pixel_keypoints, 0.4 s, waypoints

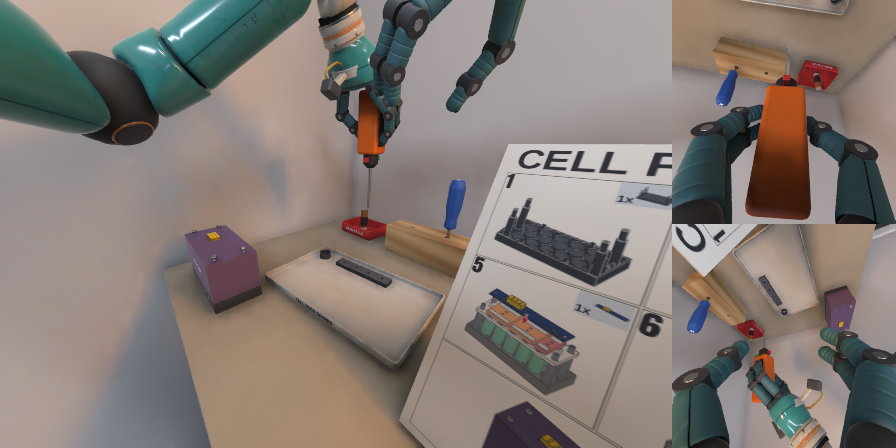R 94 -138 232, -27 62 73, -90 10 -41, 79, tips 0 -49 146, 12 47 147, -12 47 147. L 69 -172 424, 38 60 70, -78 -20 59, 36, tips 0 27 145, 12 -26 146, -12 -26 146. Base. Head 33 20. Camera 266, 0 -94 -34

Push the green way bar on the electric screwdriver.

R619155684541332650483304544t500499500i500500500m500501500 L447205306470342353490340382t500469487i500523492m500524492 B500500500 E499500
